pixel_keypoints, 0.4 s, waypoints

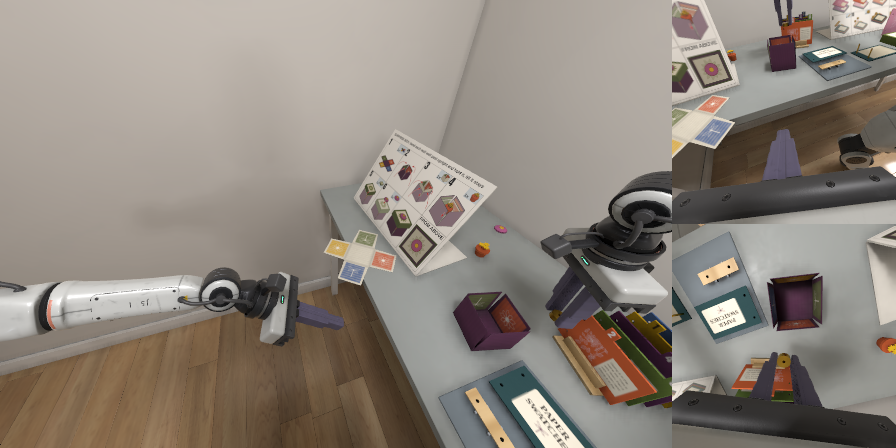R 432 173 431, 17 77 61, 19 -64 75, 24. L 1 226 511, 79 43 44, 7 65 -76, 0. Base. Camera 1313, 0 -76 -65

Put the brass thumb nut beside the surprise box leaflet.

R689509723674577701668558679 L454625499 B500500500
